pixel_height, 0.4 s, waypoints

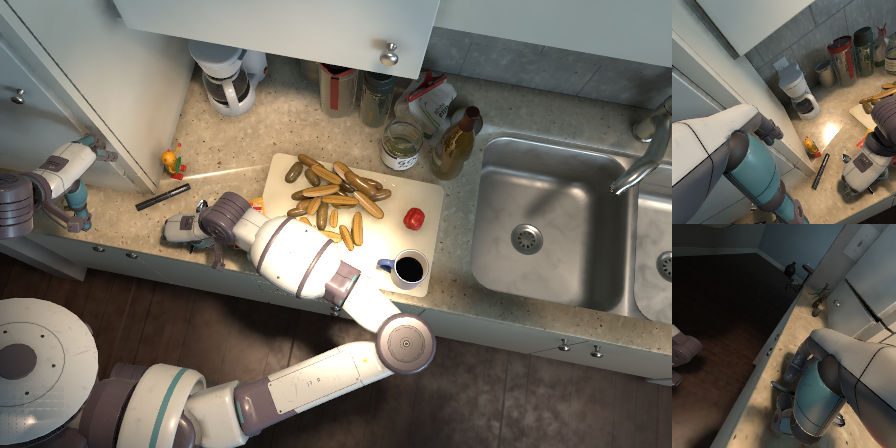R -328 1380 361, -1 100 0, -98 -1 20, 10, tips 24 37 133, 26 79 135, 8 54 93. L -442 1048 382, 0 100 0, -19 0 -98, 119, tips 21 14 152, 30 -130 154, 6 -130 154. Camera 1379, 1 96 29, 100 -2 0

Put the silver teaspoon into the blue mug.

R193242000500500500493t500505500i500495500m500500500 L095187331
